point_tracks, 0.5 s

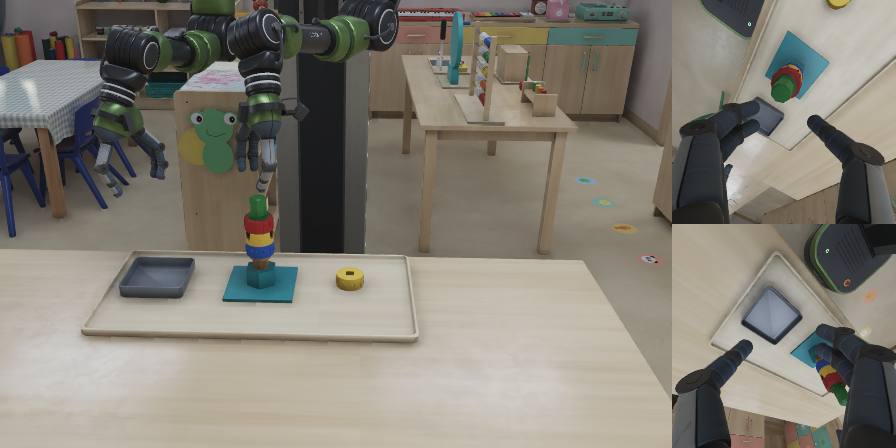R -373 -83 1287, 18 89 42, 68 -42 60, 70, tips 0 -44 146, 12 43 147, -12 43 147. L -143 -90 1212, -18 83 52, 41 54 -73, 52, tips 0 35 146, 12 -35 147, -12 -35 147. Base. Camera 671, 1 -91 -42
0: (115.8, 117.7, 1.236)
1: (115.2, 188.1, 1.260)
2: (156.1, 169.7, 1.314)
3: (0.000, -0.044, 0.146)
4: (0.012, 0.043, 0.147)
5: (-0.012, 0.043, 0.147)
10: (262.2, 109.5, 1.150)
11: (260.7, 182.4, 1.186)
12: (247.3, 162.3, 1.239)
13: (0.000, 0.035, 0.146)
14: (0.012, -0.035, 0.147)
15: (-0.012, -0.035, 0.147)
base: (0.000, 0.000, 0.000)

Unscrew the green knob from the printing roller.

0: (114.6, 101.8, 1.251)
1: (104.3, 171.0, 1.267)
2: (141.0, 157.3, 1.336)
3: (0.000, -0.044, 0.145)
10: (249.4, 114.3, 1.173)
11: (253.6, 186.5, 1.204)
12: (250.9, 167.9, 1.266)
13: (0.000, 0.036, 0.146)
